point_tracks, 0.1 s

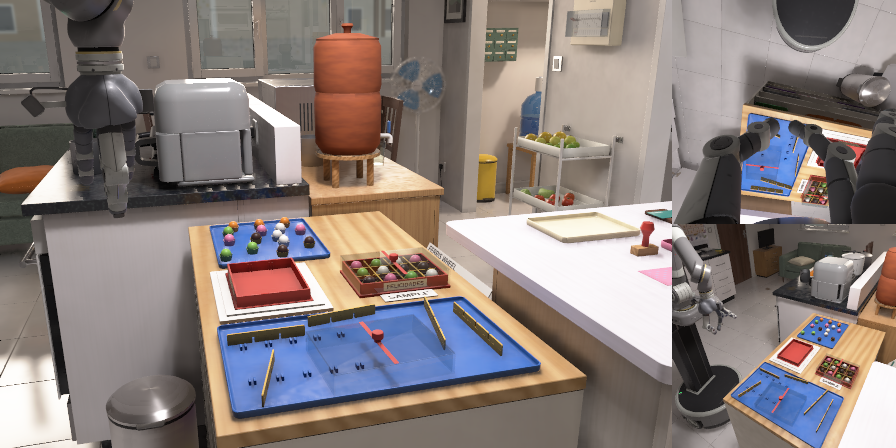R -317 -37 899, 1 96 29, -42 -26 87, 11, tips 0 -18 176, 30 122 159, 0 16 178, -30 122 159. Base. Camera 535, -1 -96 -29
0: (104.9, 113.0, 0.865)
1: (115.8, 199.5, 0.886)
2: (113.4, 194.7, 0.913)
3: (0.000, -0.018, 0.176)
4: (0.030, 0.122, 0.159)
5: (0.000, 0.016, 0.178)
6: (-0.030, 0.122, 0.159)
base: (0.000, 0.000, 0.000)

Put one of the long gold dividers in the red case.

0: (104.6, 113.0, 0.865)
1: (115.5, 199.5, 0.886)
2: (113.1, 194.8, 0.913)
4: (0.030, 0.125, 0.156)
6: (-0.030, 0.125, 0.156)
base: (0.000, 0.000, 0.116)
